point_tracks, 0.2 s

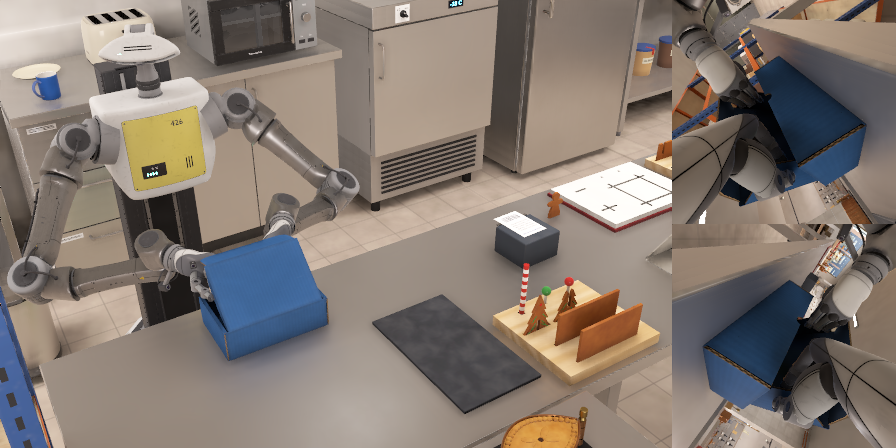R -266 158 1644, 33 52 -79, 94 -20 26, 0, tips 17 38 133, 19 52 134, 7 48 68, -11 46 60. L -93 104 1723, 63 43 -65, 78 -34 53, 0, tips 17 -42 133, 18 -56 134, 7 -49 67, -11 -47 60. Base. Camera 1897, -4 -86 -50
0: (205.4, 263.4, 1.738)
1: (211.2, 295.0, 1.641)
2: (220.1, 293.0, 1.647)
3: (0.017, 0.038, 0.133)
4: (0.019, 0.052, 0.134)
5: (0.007, 0.048, 0.068)
6: (-0.011, 0.046, 0.060)
10: (265.9, 244.5, 1.801)
11: (298.4, 266.1, 1.728)
12: (291.5, 269.2, 1.718)
13: (0.017, -0.042, 0.133)
14: (0.018, -0.056, 0.134)
15: (0.007, -0.049, 0.067)
16: (-0.011, -0.047, 0.060)
base: (0.000, 0.000, 0.000)

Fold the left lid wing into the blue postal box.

0: (203.1, 264.1, 1.740)
1: (208.3, 295.9, 1.643)
2: (217.2, 293.9, 1.648)
3: (0.018, 0.056, 0.126)
4: (0.021, 0.038, 0.126)
6: (-0.011, 0.046, 0.061)
10: (267.5, 244.4, 1.806)
11: (300.1, 266.0, 1.734)
12: (293.3, 269.2, 1.723)
13: (0.017, -0.041, 0.133)
14: (0.019, -0.056, 0.134)
15: (0.007, -0.048, 0.068)
